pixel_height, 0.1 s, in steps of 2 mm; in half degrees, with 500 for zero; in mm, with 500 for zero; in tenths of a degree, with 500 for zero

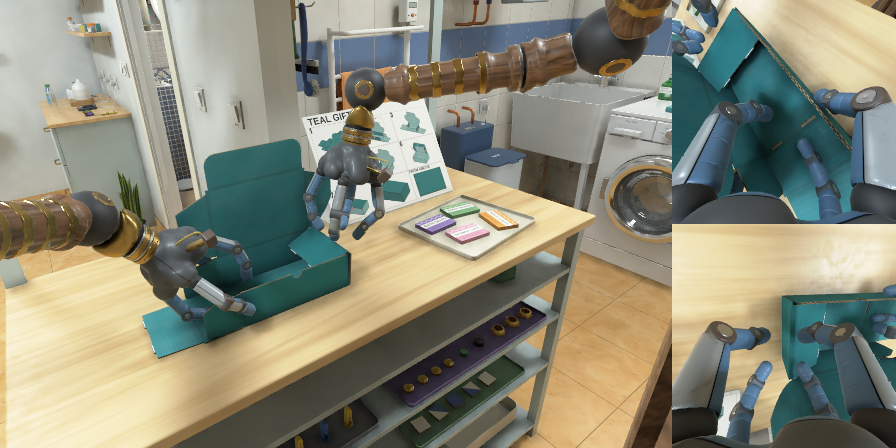R -11 417 826, -22 97 -14, -96 -18 23, 60, tips 0 -40 179, 39 0 179, 0 40 179, -40 0 179. L -216 470 686, 57 73 37, 54 1 -84, 145, tips 0 69 179, 35 0 179, 0 -95 181, -43 1 179. Base. Camera 1377, -2 44 90, 100 4 0

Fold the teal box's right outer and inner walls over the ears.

R338226480500500500499t500500500i500500500m500500500r500500500 L232290452500500498485t500489498i500500500m500508501r487504502 B500500500
